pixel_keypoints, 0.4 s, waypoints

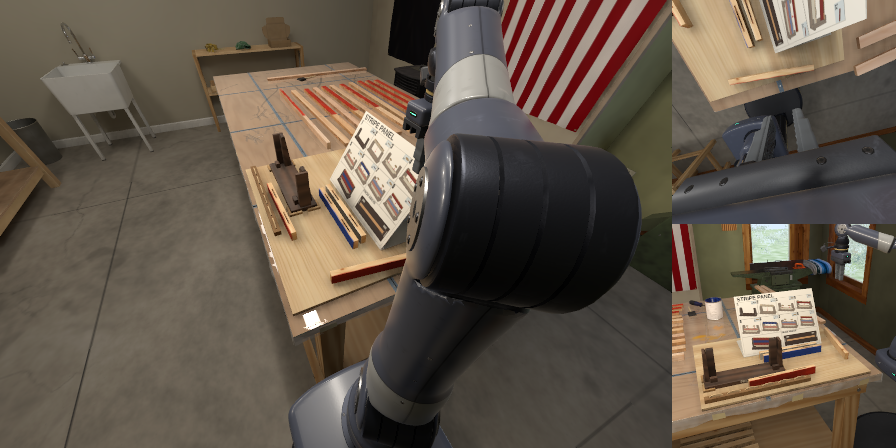R 177 -117 495, 0 71 70, 92 -28 28, 25. Base. Camera 628, 0 -71 -70

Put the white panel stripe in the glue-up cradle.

R549361805534432763550427757
